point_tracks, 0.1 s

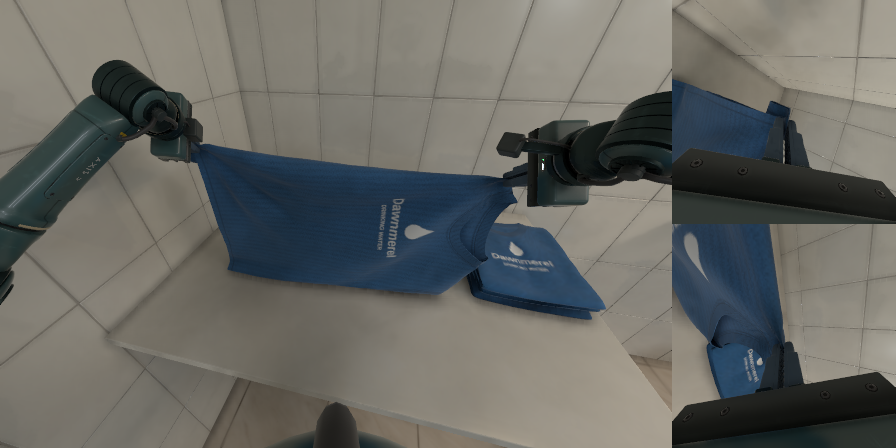R 316 -81 431, 9 0 100, 2 -100 0, 3. L -312 -171 525, -20 1 98, 2 -100 1, 4. Base. Head 0 36. Camera 1347, 0 -81 -59
0: (570.4, 160.8, 0.311)
1: (511.3, 184.6, 0.431)
2: (511.5, 171.6, 0.431)
10: (164.8, 121.7, 0.407)
11: (192.1, 139.2, 0.525)
12: (191.8, 150.2, 0.525)
base: (0.000, 0.000, 0.000)
head: (0.001, 0.629)

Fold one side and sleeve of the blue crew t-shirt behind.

0: (570.9, 160.9, 0.311)
1: (511.6, 184.1, 0.431)
2: (511.9, 172.1, 0.430)
10: (164.8, 121.9, 0.407)
11: (192.0, 140.0, 0.525)
12: (191.7, 149.5, 0.525)
head: (0.003, 0.629)
